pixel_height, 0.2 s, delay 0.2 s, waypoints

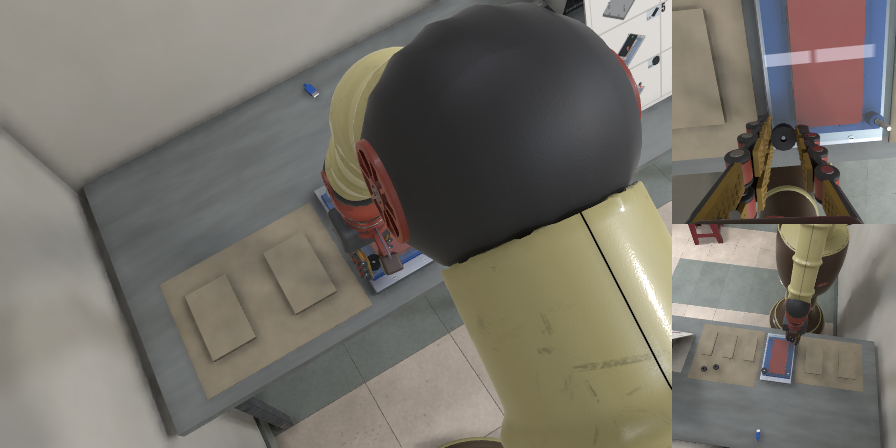R -46 833 330, 0 100 0, 90 0 44, 24. Base. Camera 900, -12 90 43, 99 13 0

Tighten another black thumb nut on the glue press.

R373259066500603499490 B501500500
